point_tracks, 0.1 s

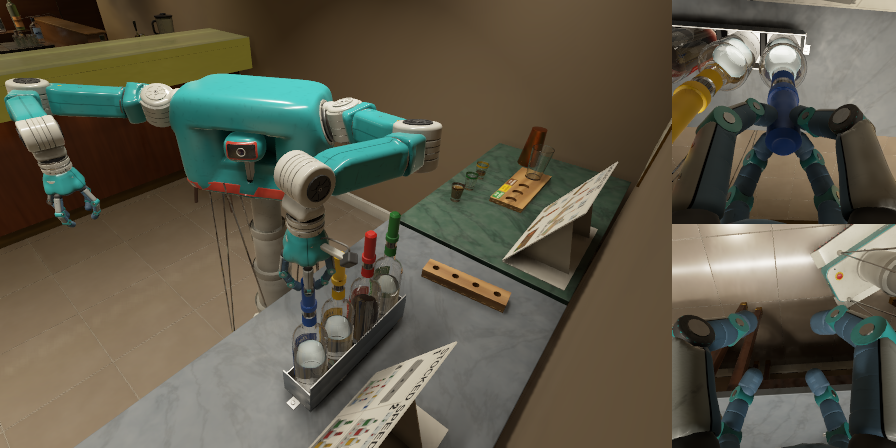R -643 -24 935, -1 81 59, 100 2 -2, 56, tips 0 -35 123, 34 0 123, 0 35 123, -35 0 123. L -51 108 665, -2 81 59, 12 58 -80, 17, tips 0 15 122, 16 0 122, 0 -16 122, -15 0 122. Base. Camera 814, 2 -81 -59
0: (58.3, 170.9, 0.864)
1: (63.8, 213.1, 0.935)
2: (93.8, 213.8, 0.934)
3: (0.000, -0.035, 0.123)
4: (0.034, 0.000, 0.123)
5: (0.000, 0.035, 0.123)
6: (-0.035, 0.000, 0.123)
10: (305.1, 229.5, 0.595)
11: (307.3, 290.9, 0.650)
12: (306.1, 275.9, 0.680)
13: (0.000, 0.015, 0.122)
14: (0.016, 0.000, 0.122)
15: (0.000, -0.016, 0.122)
16: (-0.015, 0.000, 0.122)
base: (0.000, 0.000, 0.000)

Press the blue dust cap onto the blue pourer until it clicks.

0: (57.8, 171.6, 0.862)
1: (63.4, 213.7, 0.934)
2: (93.6, 214.4, 0.932)
4: (0.035, 0.000, 0.123)
5: (0.000, 0.035, 0.124)
6: (-0.034, 0.000, 0.123)
10: (305.3, 234.3, 0.596)
11: (307.8, 291.2, 0.660)
12: (307.1, 281.8, 0.678)
13: (0.000, -0.007, 0.108)
14: (-0.015, 0.000, 0.100)
15: (0.000, 0.015, 0.101)
16: (0.016, 0.000, 0.100)
